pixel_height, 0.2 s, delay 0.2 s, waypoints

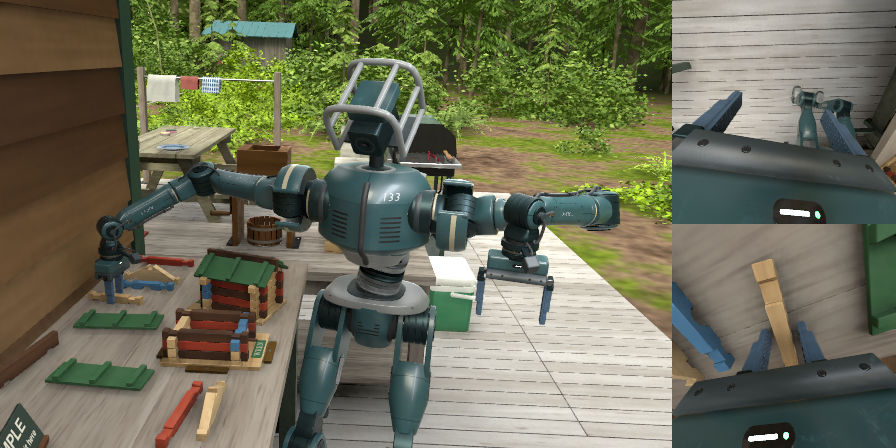R -616 706 1546, 0 100 0, -17 0 -99, 37. L 364 484 1048, 0 100 0, -96 0 28, 110. Base. Camera 722, 1 29 96, 100 -4 0

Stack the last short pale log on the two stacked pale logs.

R114295017500500500463 L509311238500500500500 B500500500
